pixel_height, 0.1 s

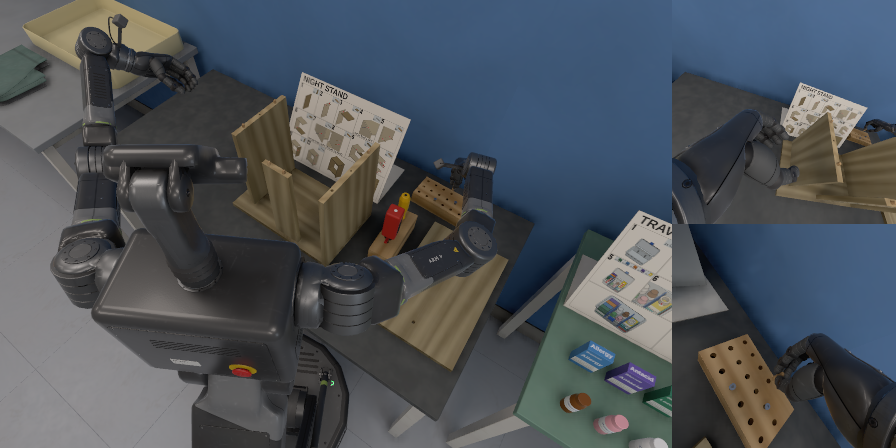R 390 953 810, 0 100 0, 18 -1 98, 0, tips 15 40 123, 24 55 125, 6 55 124, -10 42 60, -22 41 54. L -408 654 905, 72 58 -37, -27 -25 -93, 44, tips 15 -17 124, 21 -77 126, 4 -76 125, -13 -77 122, -28 -79 109. Base. Camera 1050, 0 83 56, 100 0 0

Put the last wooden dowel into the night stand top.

R451178136500492500500t500502499i499499500m500500500r500500500l500500500 L185085397t500500500i501500500m500500500r500499500l500500500 B500500500
